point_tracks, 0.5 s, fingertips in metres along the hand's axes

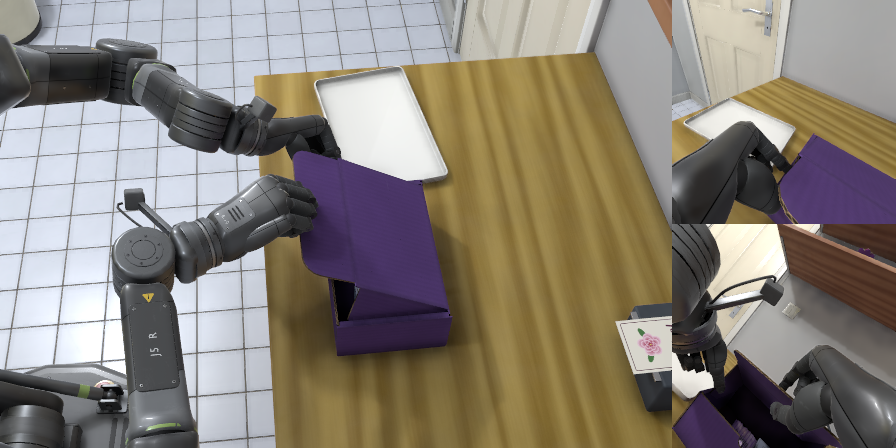R -44 -14 1049, 59 12 79, 60 -73 -34, 6, tips 15 32 125, 15 63 126, 6 43 75, -10 40 66, -21 39 59. L 4 -66 1185, 59 73 34, -53 67 -51, 5, tips 15 -28 124, 16 -53 126, 6 -44 69, -10 -42 61, -21 -40 55. Base. Camera 1013, 0 -60 -80
0: (235.0, 198.4, 0.953)
1: (294.4, 219.7, 1.053)
2: (306.2, 204.9, 1.045)
3 thumb: (0.015, 0.032, 0.125)
4 index: (0.015, 0.063, 0.126)
5 middle: (0.006, 0.043, 0.075)
6 ring: (-0.010, 0.040, 0.066)
7 little: (-0.021, 0.039, 0.059)
10: (286.2, 112.2, 1.144)
11: (333.1, 182.7, 1.179)
12: (342.3, 171.5, 1.191)
13 thumb: (0.015, -0.028, 0.124)
14 index: (0.016, -0.053, 0.126)
15 middle: (0.006, -0.044, 0.069)
16 ring: (-0.010, -0.042, 0.061)
17 little: (-0.021, -0.040, 0.055)
base: (0.000, 0.000, 0.000)

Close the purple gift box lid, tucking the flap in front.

0: (233.4, 200.8, 0.957)
1: (292.9, 221.6, 1.057)
2: (304.1, 207.6, 1.049)
3 thumb: (0.015, 0.033, 0.125)
4 index: (0.015, 0.060, 0.125)
10: (261.4, 98.5, 1.143)
11: (302.8, 174.2, 1.175)
12: (316.8, 159.5, 1.194)
13 thumb: (0.015, -0.024, 0.125)
14 index: (0.015, -0.068, 0.126)
15 middle: (0.006, -0.044, 0.073)
16 ring: (-0.010, -0.041, 0.064)
17 little: (-0.021, -0.039, 0.058)
